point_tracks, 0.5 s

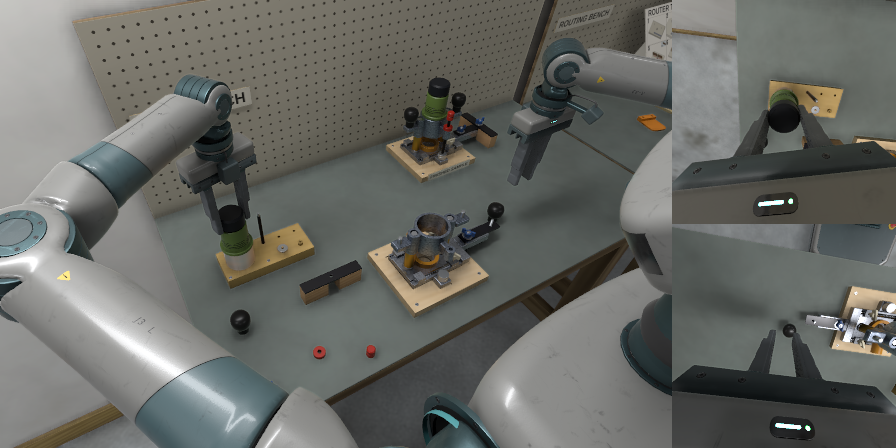R 410 -107 968, 0 70 71, -88 34 -34, 31. L -207 -9 861, -1 70 71, 72 -49 49, 53. Base. Camera 761, 0 -70 -71
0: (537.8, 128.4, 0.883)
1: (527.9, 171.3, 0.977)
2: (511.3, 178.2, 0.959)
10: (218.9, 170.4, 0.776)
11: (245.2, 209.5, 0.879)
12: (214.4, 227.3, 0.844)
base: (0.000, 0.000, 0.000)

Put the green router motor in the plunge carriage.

0: (537.4, 128.3, 0.883)
1: (527.6, 171.3, 0.977)
2: (510.9, 178.2, 0.960)
10: (214.7, 144.9, 0.737)
11: (241.0, 189.9, 0.838)
12: (213.1, 205.3, 0.808)
